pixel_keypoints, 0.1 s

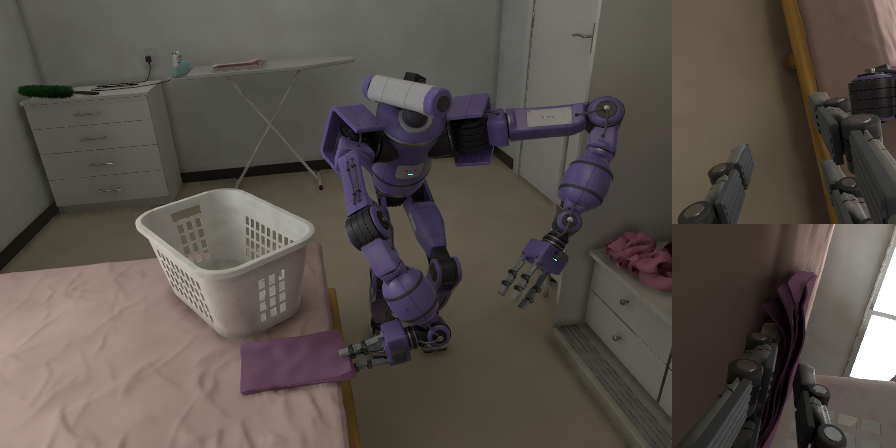R 31 355 1371, -96 28 -2, -24 -86 -45, 19. L 502 201 1407, -58 82 -7, -76 -56 -33, 50. Camera 1375, -7 -90 -43

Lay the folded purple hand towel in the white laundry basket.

R553678501512702499510691503 L703554500
